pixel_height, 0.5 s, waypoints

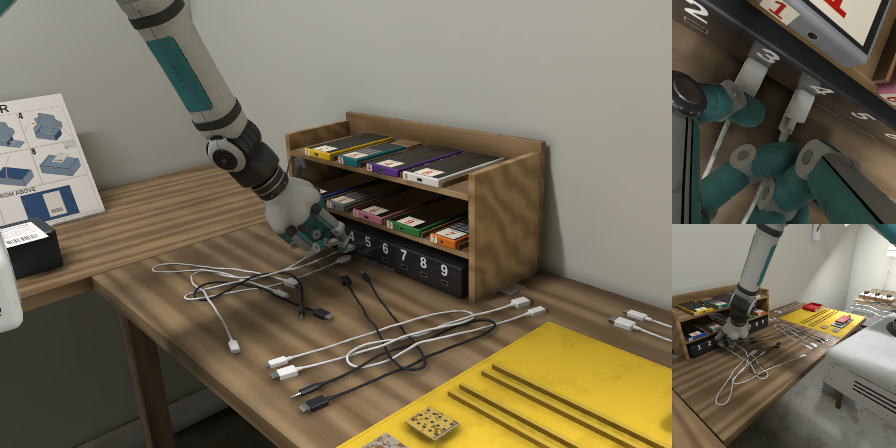R -43 428 1064, 53 82 23, 31 7 -95, 30, tips 0 -34 139, -21 7 90, 16 21 147, 9 1 117, 8 -10 115. Base. Camera 459, -2 34 94, 100 7 0

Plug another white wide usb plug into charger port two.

R326243037503493508503t500502506i500500503m500500500r500487485l503509494 B500500500
